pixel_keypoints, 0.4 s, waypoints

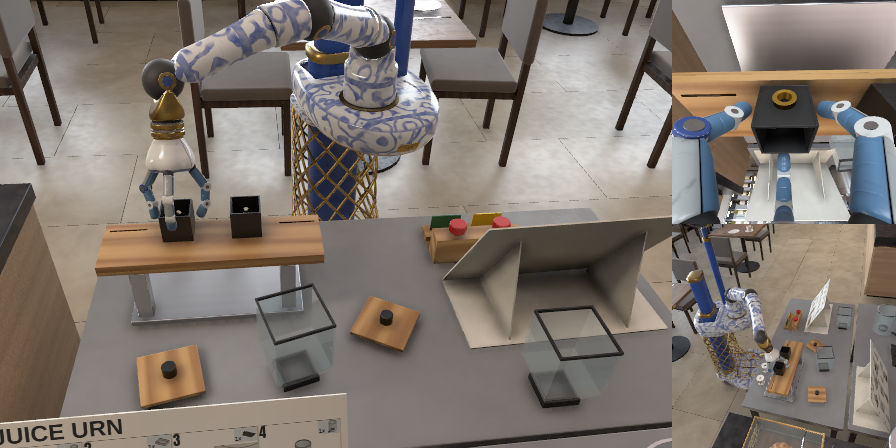R -306 -17 1132, 1 95 30, 92 11 -38, 83, tips 0 -49 147, 43 25 147, -42 24 147. Base. Camera 891, 3 -79 -62

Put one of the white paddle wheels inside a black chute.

R331364476314455479361464476t500500500i500500500m500500500
